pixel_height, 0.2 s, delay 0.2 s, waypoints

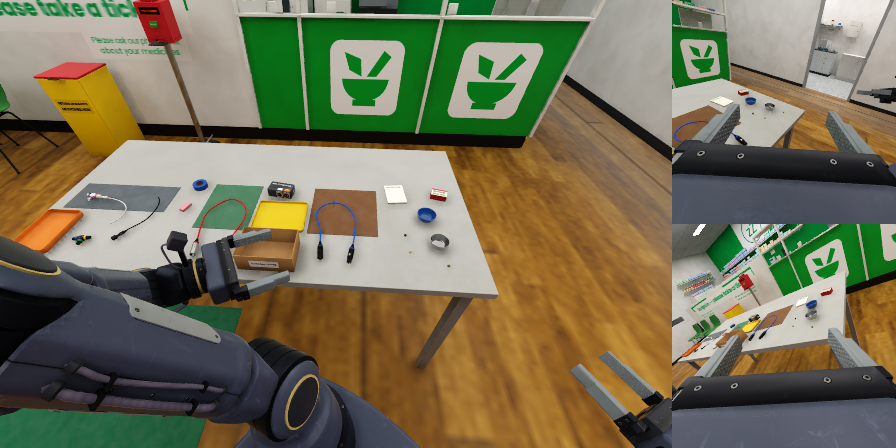R 450 520 160, -36 7 93, 87 39 31, 110. L -121 430 335, 90 7 42, 43 -5 -90, 110. Camera 733, 0 72 70, 100 0 0

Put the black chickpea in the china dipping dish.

L278251299500500500460
